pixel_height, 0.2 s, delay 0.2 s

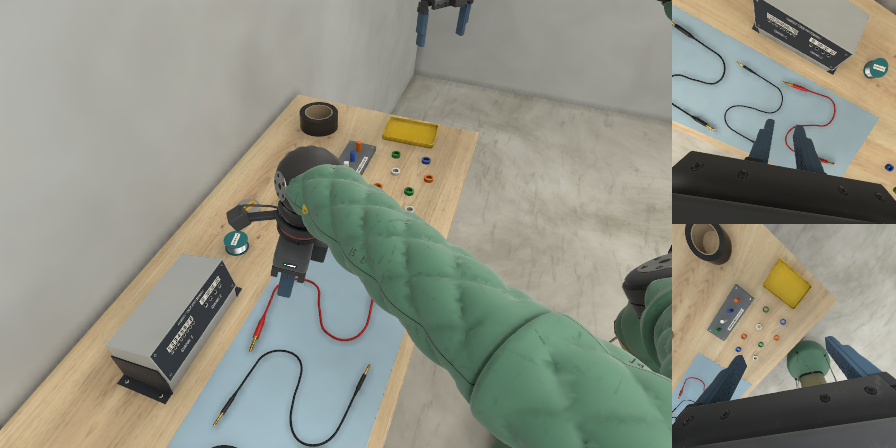R 249 456 1090, 0 100 0, 85 0 52, 110. L -70 580 461, -20 98 2, 13 0 99, 27. Camera 795, 1 70 71, 100 -1 0

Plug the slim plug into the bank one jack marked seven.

R440034339500500500500 L270301189500467508500
